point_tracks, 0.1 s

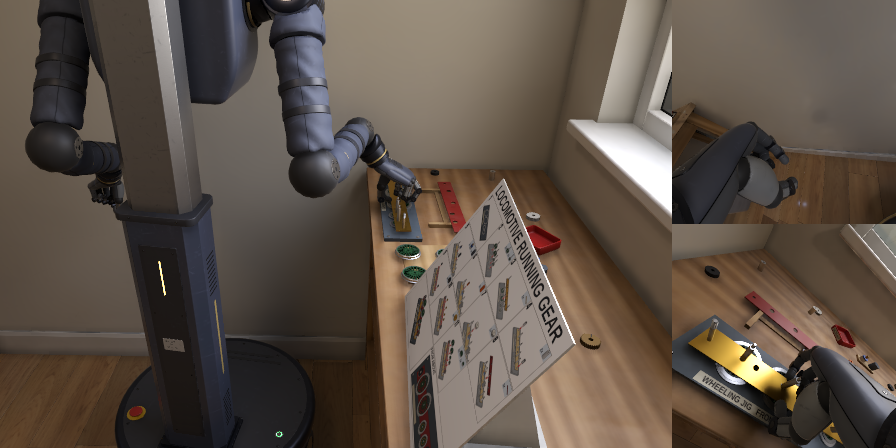R 156 -50 1412, -1 88 48, 100 1 0, 18, tips 17 26 107, 17 72 108, 7 45 62, -10 43 56, -22 42 51. L -596 -36 1515, -1 87 49, 59 40 -71, 10, tips 15 -29 124, 15 -64 126, 6 -44 74, -10 -40 66, -22 -39 59. Base. Camera 1418, 1 -87 -49
0: (399.2, 159.5, 1.355)
1: (388.8, 203.3, 1.412)
2: (403.5, 203.5, 1.412)
3: (0.017, 0.026, 0.107)
4: (0.017, 0.072, 0.108)
5: (0.007, 0.045, 0.062)
6: (-0.010, 0.043, 0.056)
7: (-0.022, 0.042, 0.051)
10: (107.8, 169.4, 1.457)
11: (118.0, 212.0, 1.504)
12: (114.6, 207.9, 1.525)
13: (0.015, -0.029, 0.124)
14: (0.015, -0.064, 0.126)
15: (0.006, -0.044, 0.074)
16: (-0.010, -0.040, 0.066)
17: (-0.022, -0.039, 0.059)
base: (0.000, 0.000, 0.000)

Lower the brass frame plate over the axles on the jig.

0: (399.2, 159.9, 1.355)
1: (388.9, 203.7, 1.413)
2: (403.3, 203.8, 1.413)
3: (0.018, 0.025, 0.107)
10: (107.8, 169.3, 1.456)
11: (118.0, 212.0, 1.504)
12: (114.6, 207.8, 1.525)
14: (0.015, -0.064, 0.125)
17: (-0.021, -0.039, 0.059)
